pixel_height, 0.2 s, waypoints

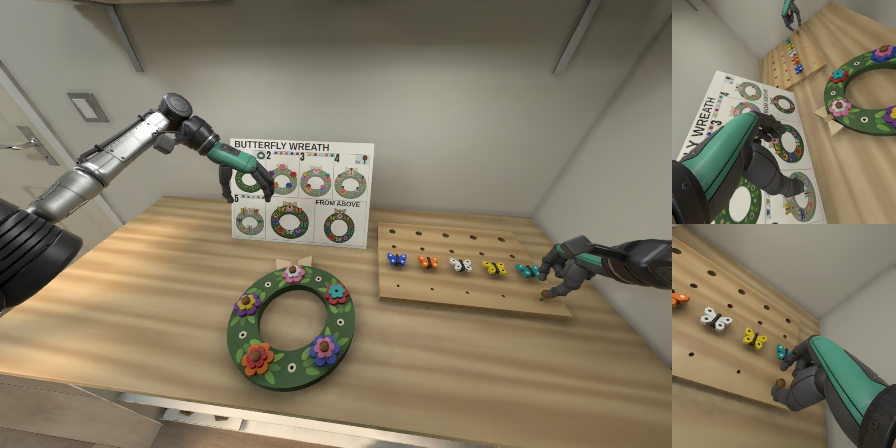R 443 397 287, -1 100 1, 28 -1 96, 15, tips 15 26 124, 16 68 125, 6 44 74, -10 40 66, -21 39 60. L -223 304 484, 0 100 0, -100 0 -9, 78, tips 15 0 124, 21 -93 125, 4 -93 125, -12 -93 122, -27 -91 108. Base. Head 3 32. Camera 482, 0 63 78, 100 1 0

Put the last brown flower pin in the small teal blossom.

R554286073500500499501t500500500i500500500m500500500r500500500l500500499 L248197178500500500501t500500500i500500500m500500500r500500500l499497498 B500500500
